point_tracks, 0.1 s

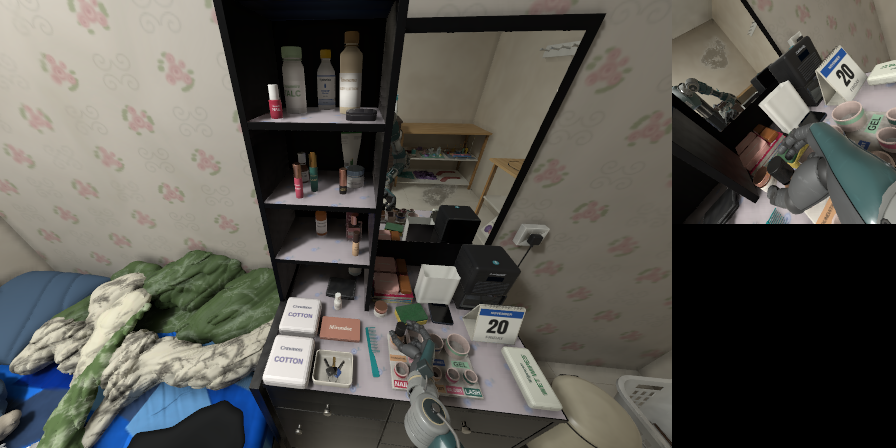R 192 309 652, -42 -25 87, 90 -22 37, 44, tips 14 17 124, 24 77 125, 6 76 126, -10 40 66, -21 39 59. Base. Head -15 34. Camera 977, 0 -83 -56
0: (434.3, 361.6, 0.547)
1: (392.0, 333.5, 0.640)
2: (409.5, 324.8, 0.664)
3: (0.014, 0.017, 0.124)
4: (0.024, 0.077, 0.125)
5: (0.006, 0.076, 0.126)
6: (-0.010, 0.040, 0.066)
7: (-0.021, 0.039, 0.059)
base: (0.000, 0.000, 0.000)
head: (-0.262, 0.593)

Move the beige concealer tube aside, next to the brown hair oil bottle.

0: (435.8, 362.9, 0.543)
1: (393.2, 334.4, 0.636)
2: (410.5, 325.7, 0.659)
3: (0.015, 0.019, 0.124)
4: (0.024, 0.075, 0.125)
5: (0.006, 0.075, 0.126)
